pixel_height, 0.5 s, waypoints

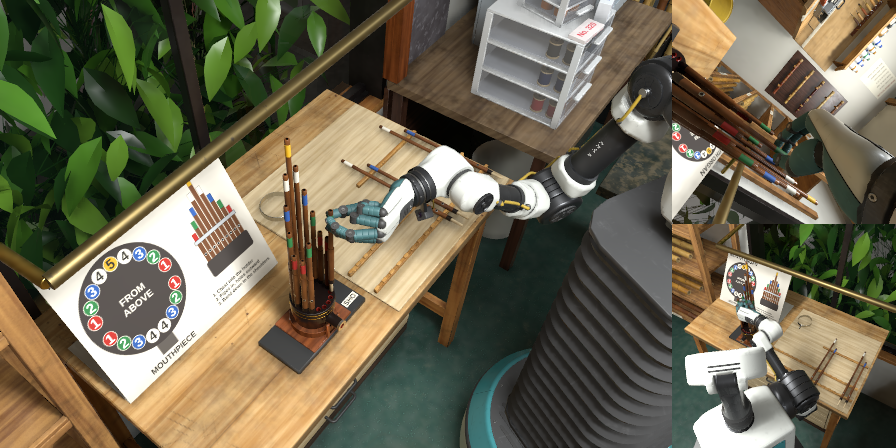R -3 813 701, -100 -2 2, -3 6 -100, 4, tips 16 36 125, 24 56 125, 7 55 125, -10 43 56, -22 42 51. Base. Camera 1136, 0 76 65, 100 0 0

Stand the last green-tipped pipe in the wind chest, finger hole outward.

R331220319500500500496t501515495i499493498m499492496r500500500l501500500 B500500500
